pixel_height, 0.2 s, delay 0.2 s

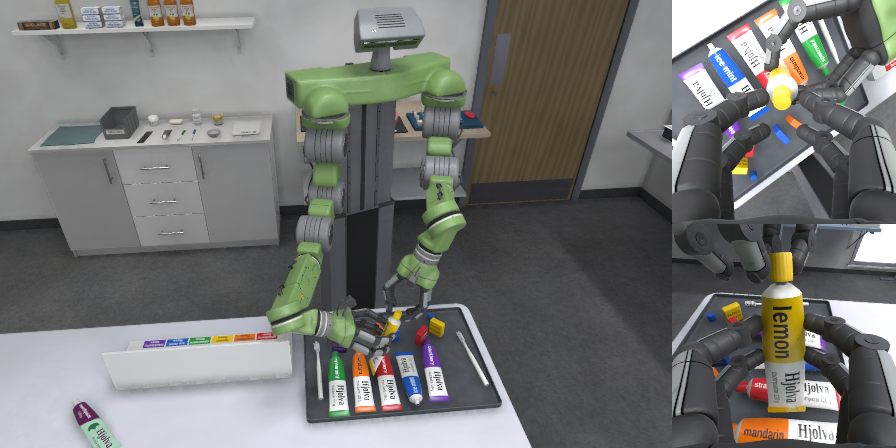R 109 852 809, 93 35 12, 15 -6 -99, 31, tips 18 -24 146, 18 23 146, -18 26 146, -18 -26 146. L 143 793 835, -34 93 -11, -85 -25 46, 26, tips 18 21 146, 18 -21 147, -18 -21 146, -18 21 146. Base. Camera 1005, -1 55 84, 100 1 0

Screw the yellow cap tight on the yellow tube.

R385333154499501499485t500508497i500488497m500483495r500518494 L394307217529417511497t501498500i500503500m500502500r500497500 B500500500
